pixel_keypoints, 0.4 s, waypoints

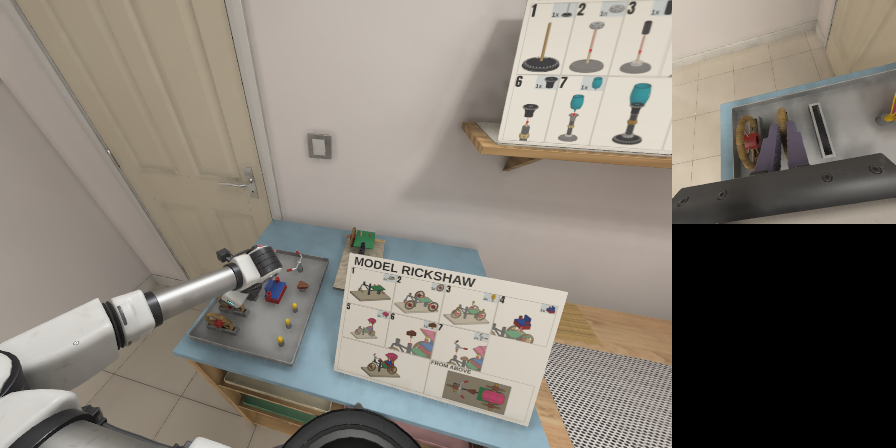R -298 205 627, -62 52 59, 23 -59 77, 9. Base. Head 9 38. Camera 627, 0 -79 -62

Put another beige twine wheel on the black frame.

R408564448389595461394586451 B500500500
